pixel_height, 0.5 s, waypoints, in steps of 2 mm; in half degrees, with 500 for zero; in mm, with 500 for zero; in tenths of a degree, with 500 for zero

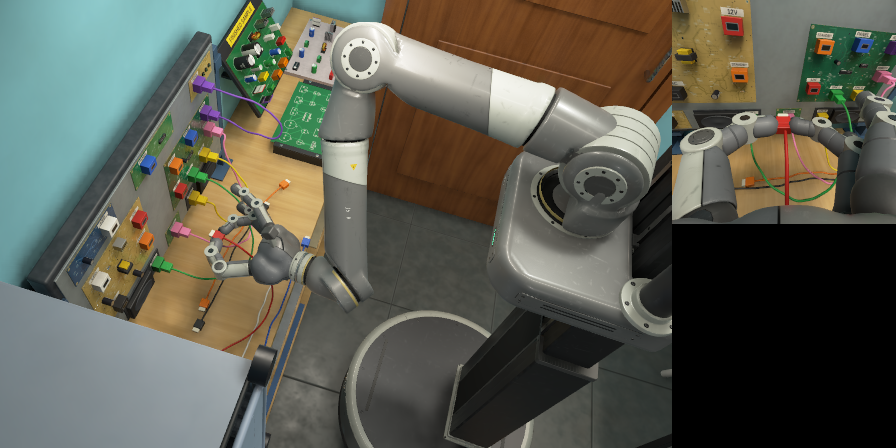R -126 933 585, -89 17 42, 42 -4 91, 11, tips 0 -19 157, 30 95 175, 0 16 159, -30 95 176. Base. Camera 1946, 10 83 56, 99 -11 0

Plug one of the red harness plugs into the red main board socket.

R213201502495490499489t500511494i500497502m500482490r500497501 B500500500
